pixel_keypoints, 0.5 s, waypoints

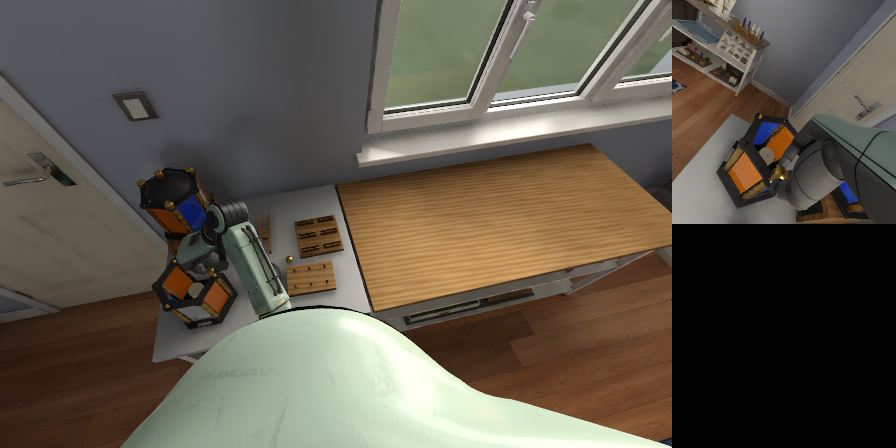R -364 132 785, 0 58 82, -100 3 -3, 10, tips 19 36 148, 21 75 150, 8 54 76, -13 51 68. Base. Camera 1667, 0 -57 -82

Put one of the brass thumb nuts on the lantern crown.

R357539513378570511371569512t501508499i501493499m500500500r500500500
